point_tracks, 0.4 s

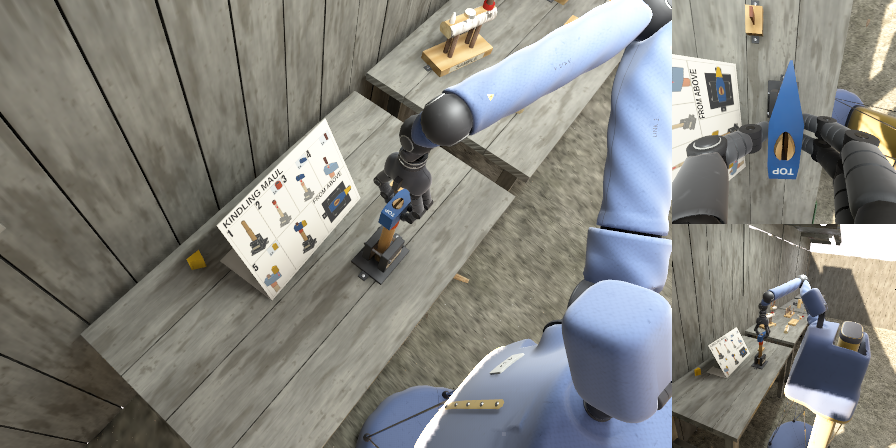R 151 -47 1179, -4 48 88, 77 57 -28, 31, tips 0 -26 176, 15 27 178, -15 27 178. Base. Camera 1296, 6 -47 -88
0: (406.1, 175.2, 1.073)
1: (389.3, 197.4, 1.186)
2: (406.5, 209.4, 1.171)
3: (0.000, -0.026, 0.176)
4: (0.015, 0.027, 0.178)
5: (-0.015, 0.027, 0.178)
base: (0.000, 0.000, 0.000)

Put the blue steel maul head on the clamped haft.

0: (406.2, 173.3, 1.068)
1: (387.9, 194.8, 1.181)
2: (408.1, 208.8, 1.165)
3: (0.000, -0.031, 0.176)
4: (0.015, 0.032, 0.178)
5: (-0.015, 0.032, 0.178)
